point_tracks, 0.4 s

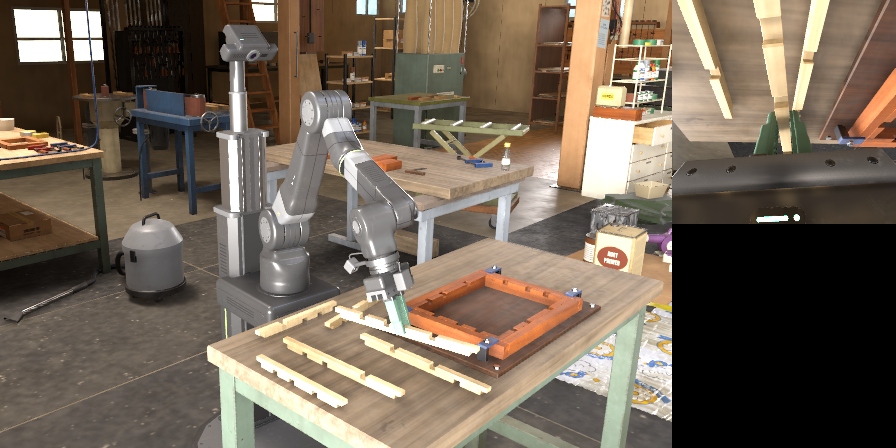R 136 209 1339, 29 96 5, 58 -22 79, 13. Base. Camera 670, 1 -96 -28
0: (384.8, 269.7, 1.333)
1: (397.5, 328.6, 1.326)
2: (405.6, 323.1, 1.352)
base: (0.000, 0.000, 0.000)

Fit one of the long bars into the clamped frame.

0: (425.9, 259.2, 1.378)
1: (444.7, 311.6, 1.393)
2: (444.6, 307.8, 1.412)
